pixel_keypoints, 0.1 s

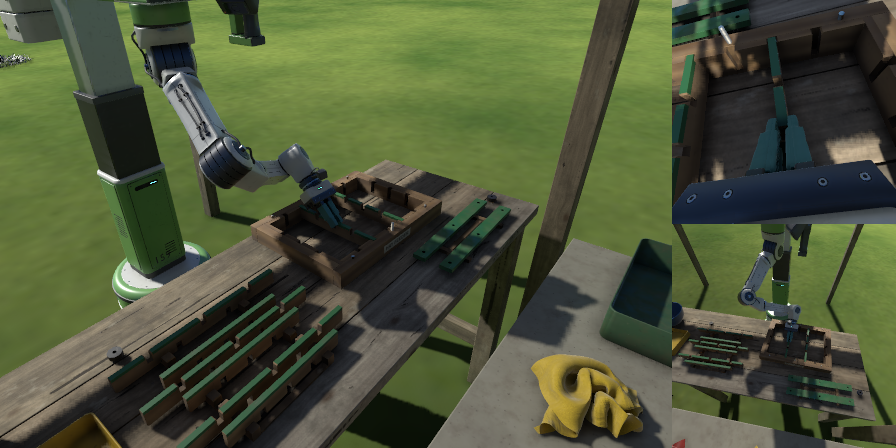R -1 -7 1329, 54 84 -3, -67 41 -62, 12. Base. Camera 748, -2 -85 -53

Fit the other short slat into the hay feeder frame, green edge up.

R477446500503491503494500498 B500500500
